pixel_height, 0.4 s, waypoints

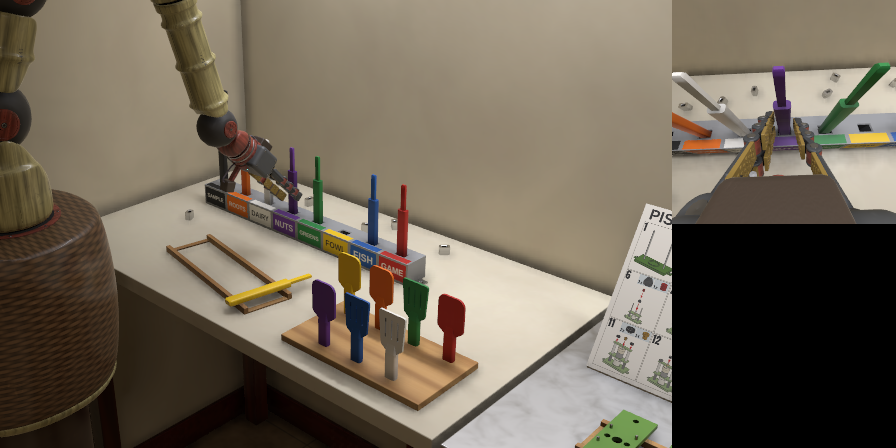R -108 782 1893, 48 72 51, 73 0 -68, 30. Base. Camera 889, 0 42 91, 100 0 0

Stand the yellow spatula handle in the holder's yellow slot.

R276182139503509498500
